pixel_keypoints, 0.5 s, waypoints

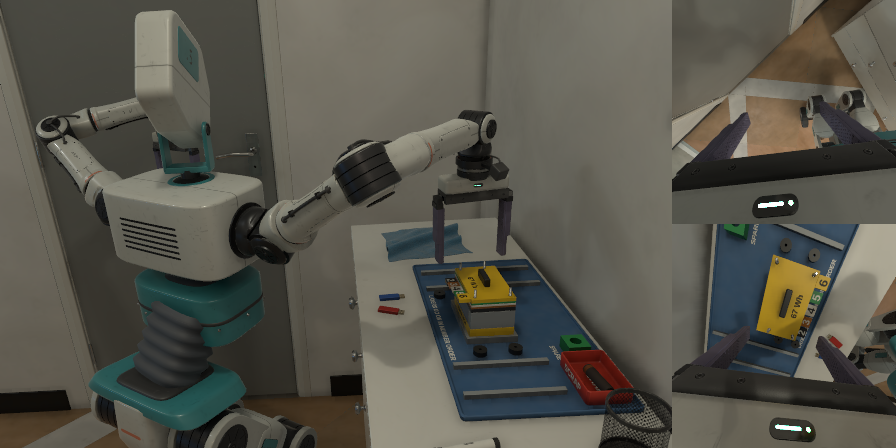R 277 58 1096, 6 93 37, -98 12 -13, 122. L -461 -110 1592, 6 93 37, 85 14 -50, 128. Base. Camera 610, -6 -93 -37

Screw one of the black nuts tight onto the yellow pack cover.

R610443536612510563606538504 L339385500 B500500500
